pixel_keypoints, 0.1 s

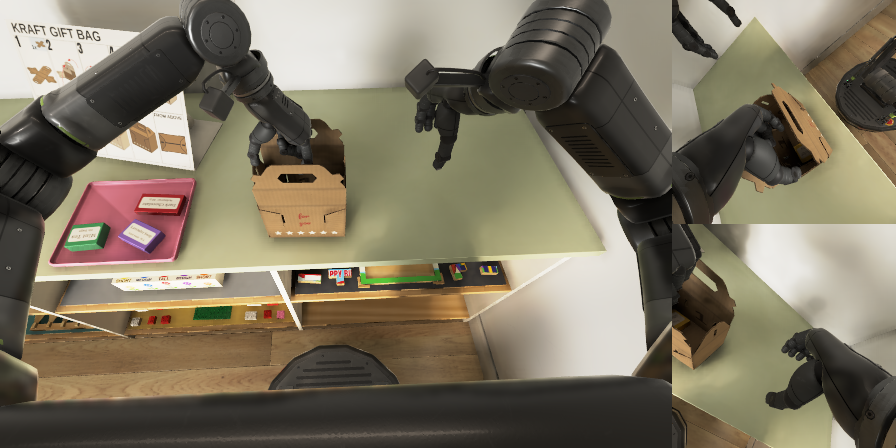R 155 -133 476, 0 52 85, -14 -85 52, 70, tips 15 4 124, 21 89 125, 4 90 125, -12 90 121, -27 92 108. L -101 -106 518, -31 50 81, -95 -14 -27, 43, tips 14 -7 124, 15 -87 125, 6 -43 74, -10 -40 66, -22 -40 59. Base. Head -2 57. Camera 1389, 0 -52 -85

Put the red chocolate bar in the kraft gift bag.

R619271500603409497585349503t499500500i500500500m500501500r500500500 L445278396412371411454384420t500500500i500500500m500500499r500500499l500500500 B500500500
